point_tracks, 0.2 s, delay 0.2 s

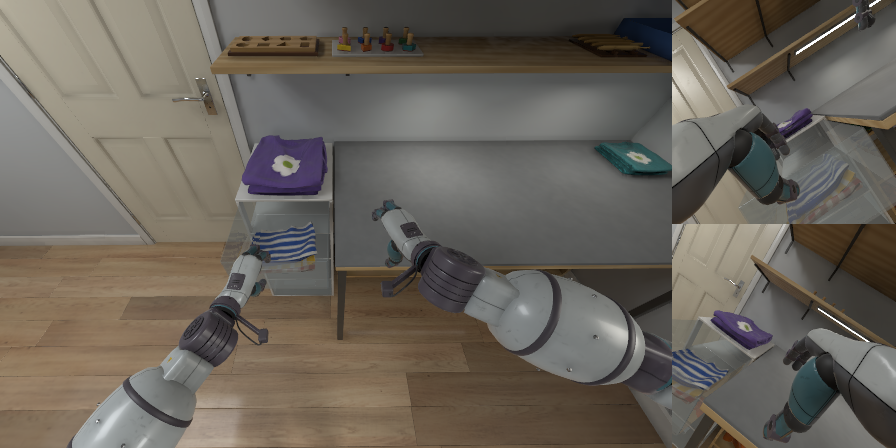R 123 37 673, -10 25 96, -18 -96 23, 100, tips 22 -2 153, 30 118 154, 5 118 154. L -209 128 757, 7 4 100, -7 100 -4, 45, tips 22 -18 154, 30 -83 155, 6 -84 155. Base. Head 0 49. Camera 1492, 0 -66 -75
0: (399.4, 226.6, 0.557)
1: (389.0, 261.1, 0.659)
2: (378.4, 215.2, 0.686)
3: (0.022, -0.002, 0.153)
4: (0.030, 0.118, 0.154)
5: (0.005, 0.118, 0.154)
10: (244.8, 273.7, 0.637)
11: (261.0, 279.1, 0.756)
12: (263.0, 256.2, 0.758)
13: (0.022, -0.018, 0.154)
14: (0.030, -0.083, 0.155)
15: (0.006, -0.084, 0.155)
base: (0.000, 0.000, 0.000)
head: (-0.001, 0.850)

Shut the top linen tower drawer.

0: (426.6, 243.7, 0.532)
1: (410.5, 274.9, 0.637)
2: (399.5, 226.7, 0.660)
4: (0.030, 0.118, 0.155)
10: (251.3, 286.9, 0.655)
11: (266.2, 284.9, 0.775)
12: (267.2, 269.1, 0.775)
13: (0.021, -0.029, 0.154)
14: (0.029, -0.073, 0.155)
15: (0.006, -0.076, 0.155)
head: (0.000, 0.848)
